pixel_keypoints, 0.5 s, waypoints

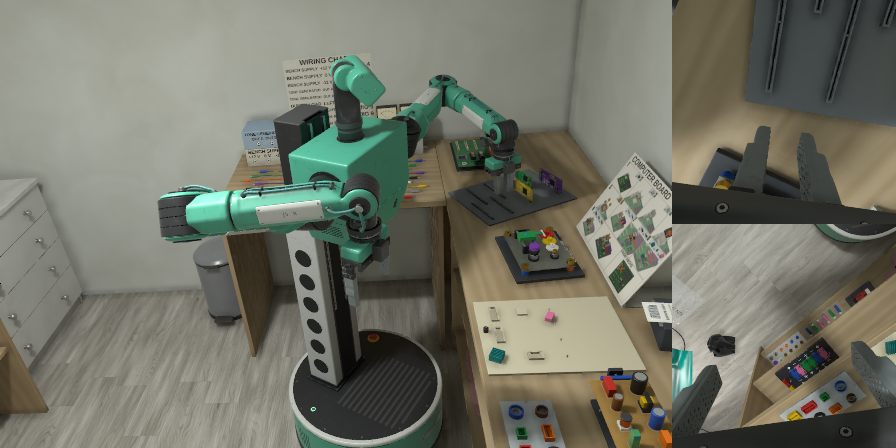R 70 125 1196, 11 85 51, 56 -48 68, 110. L 562 -118 1949, 11 85 51, 93 -27 25, 24. Base. Camera 1085, -11 -85 -51

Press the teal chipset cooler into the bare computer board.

R528516500516615500548564500 L671439412674485417664493412 B500500500
